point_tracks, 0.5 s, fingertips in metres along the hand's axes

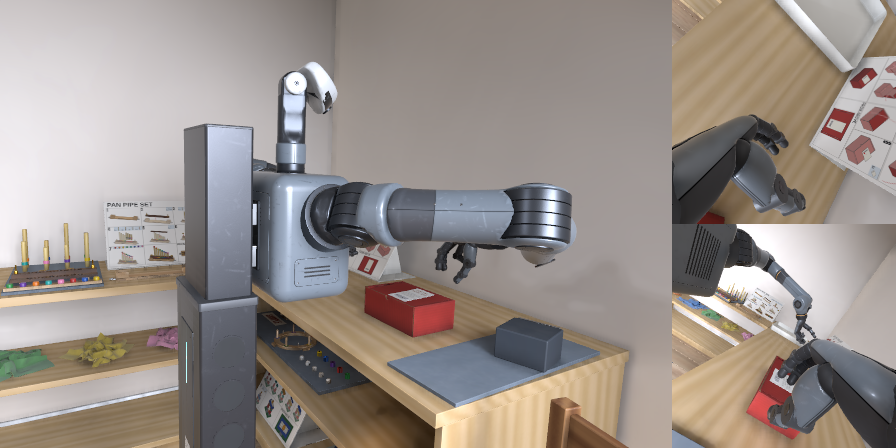R 282 117 1117, -35 88 32, -48 -46 75, 40, tips 17 19 123, 26 75 125, 6 75 125, -13 40 67. L 85 63 1631, 81 34 47, 52 -80 -31, 66, tips 17 -5 124, 27 -88 125, 6 -88 125, -13 -40 67. Base. Camera 1216, 3 -99 -13
0: (470.8, 227.8, 1.079)
1: (457.3, 276.9, 1.095)
2: (441.1, 263.8, 1.140)
3 thumb: (0.017, 0.019, 0.123)
4 index: (0.026, 0.075, 0.125)
5 middle: (0.006, 0.075, 0.125)
6 ring: (-0.013, 0.040, 0.067)
10: (331.4, 229.1, 1.575)
11: (364.9, 230.9, 1.618)
12: (352.1, 249.7, 1.645)
13 thumb: (0.017, -0.005, 0.124)
14 index: (0.027, -0.088, 0.125)
15 middle: (0.006, -0.088, 0.125)
16 ring: (-0.013, -0.040, 0.067)
base: (0.000, 0.000, 0.000)

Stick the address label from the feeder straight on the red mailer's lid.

0: (473.9, 226.5, 1.061)
1: (461.5, 277.7, 1.073)
2: (441.9, 262.0, 1.125)
3 thumb: (0.016, 0.013, 0.123)
4 index: (0.026, 0.081, 0.125)
5 middle: (0.006, 0.081, 0.125)
10: (329.1, 227.7, 1.593)
11: (363.7, 229.2, 1.625)
12: (350.8, 248.8, 1.658)
13 thumb: (0.017, -0.003, 0.124)
14 index: (0.027, -0.090, 0.125)
15 middle: (0.006, -0.091, 0.125)
16 ring: (-0.013, -0.040, 0.066)
